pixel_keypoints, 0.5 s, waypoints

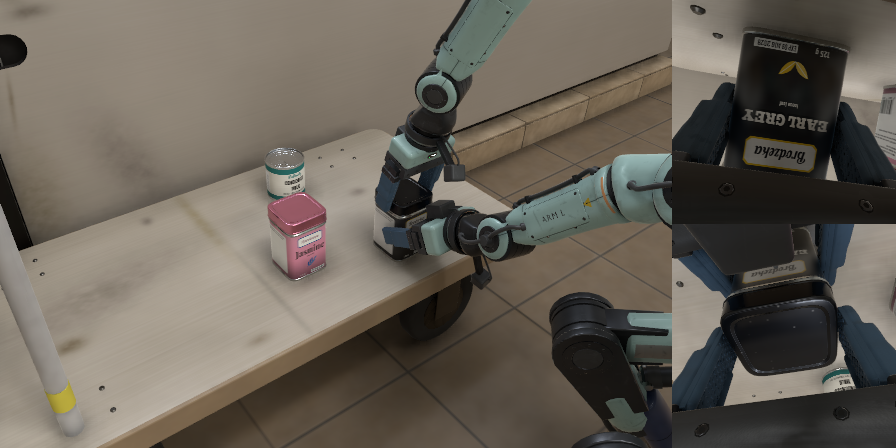R 115 -52 1045, -16 64 75, -82 34 -47, 81. L 124 5 1071, -52 -5 86, -81 35 -47, 73. Camera 942, 0 -81 -59

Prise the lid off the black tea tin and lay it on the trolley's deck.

R590360493589430491547453493 L619509500552515502589490498
